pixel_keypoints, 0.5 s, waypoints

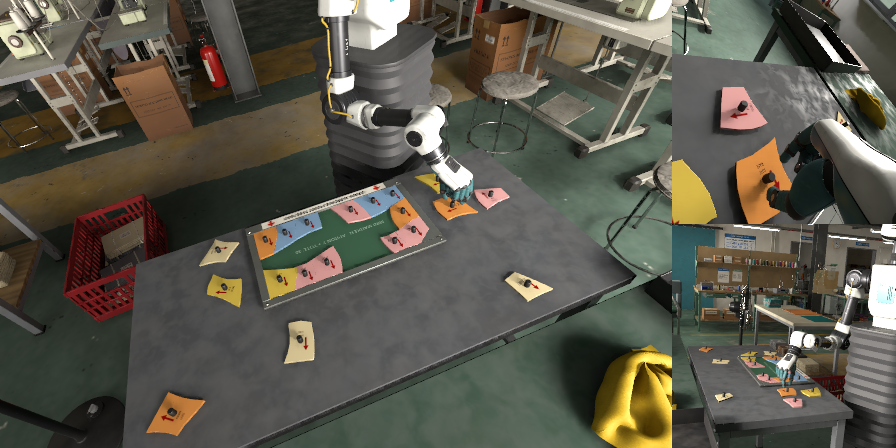R 332 -74 973, 13 68 73, 81 35 -47, 19, tips 15 23 124, 15 71 126, 6 43 74, -10 40 66, -22 39 60. Base. Camera 737, -13 -68 -72

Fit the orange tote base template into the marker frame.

R621416517610464513620469518t500508500i500490500m500500501r500500500l500500500 B500500500
